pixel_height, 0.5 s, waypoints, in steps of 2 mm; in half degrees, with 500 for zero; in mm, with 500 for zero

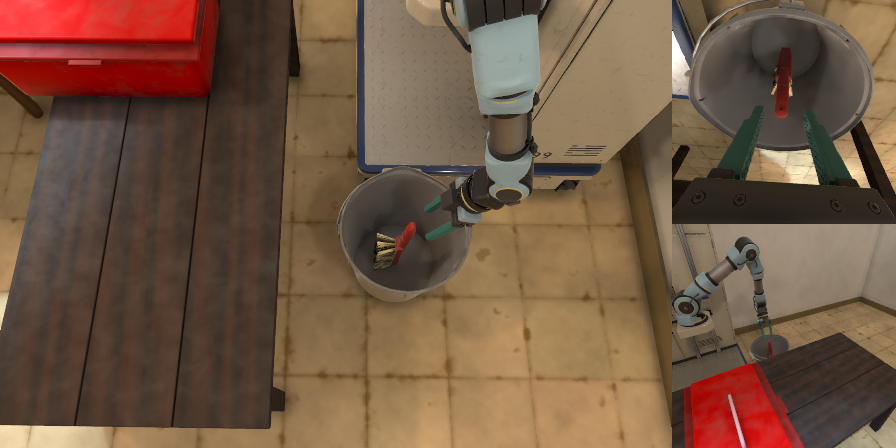R 188 1009 370, -37 93 1, -1 0 -100, 48. Camera 1325, -1 94 34, 100 1 0

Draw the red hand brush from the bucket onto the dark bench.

R404235106
